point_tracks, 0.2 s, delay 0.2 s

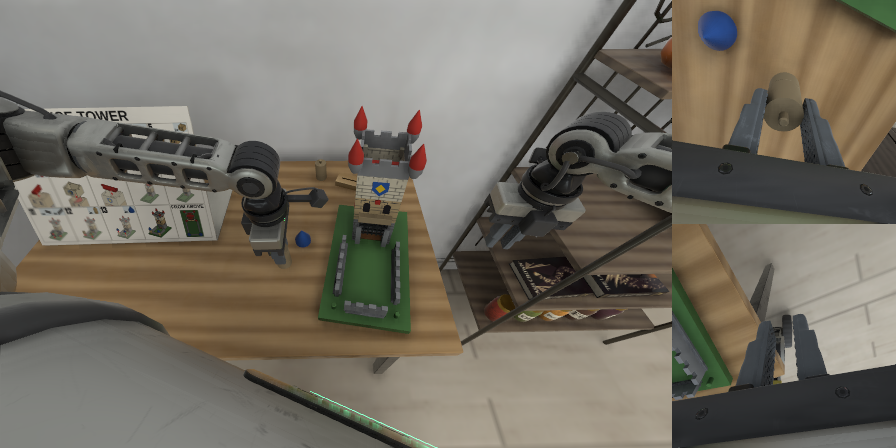R 304 31 471, 1 61 79, 99 12 -10, 18. L -111 53 509, 0 60 80, 2 80 -60, 31. Base. Head 20 53. Camera 525, 0 -61 -79
0: (539.2, 194.5, 0.376)
1: (487.7, 238.3, 0.473)
2: (508.9, 240.8, 0.469)
10: (267.6, 211.3, 0.413)
11: (278.6, 260.6, 0.493)
12: (281.3, 238.9, 0.524)
base: (0.000, 0.000, 0.000)
head: (0.350, 0.918)

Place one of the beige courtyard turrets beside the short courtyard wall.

0: (539.4, 194.5, 0.376)
1: (487.8, 238.3, 0.472)
2: (509.0, 240.7, 0.469)
10: (308.5, 231.1, 0.352)
11: (314.2, 281.0, 0.435)
12: (313.3, 260.1, 0.460)
head: (0.347, 0.919)
